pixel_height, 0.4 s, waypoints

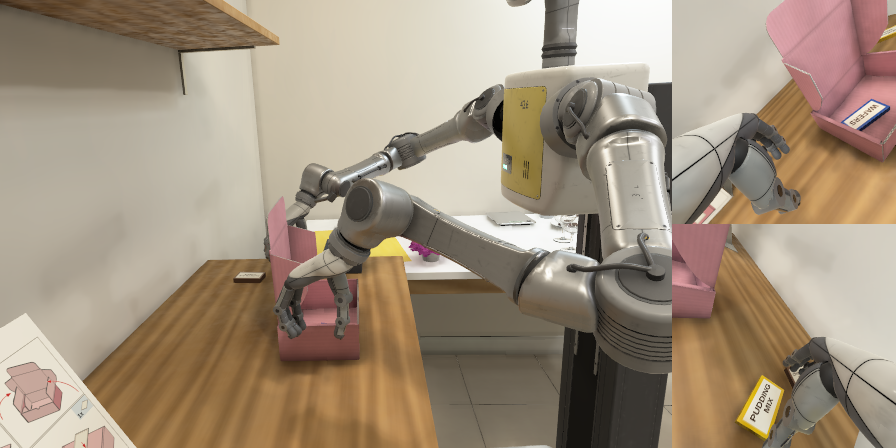R -147 417 1309, 0 100 0, -85 0 -52, 104, tips 9 -10 133, 25 112 135, 7 112 136, -11 112 131. L -45 354 712, 1 100 -1, 94 -1 -34, 54, tips 13 -16 134, 25 -86 136, 6 -86 136, -11 -86 131. Base. Camera 489, -1 25 97, 100 5 0

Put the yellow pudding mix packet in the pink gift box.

R293269022500500500494t500505501i500499500m500498500r500495500 L318326135t500500500i500500500r500500500 B500500500
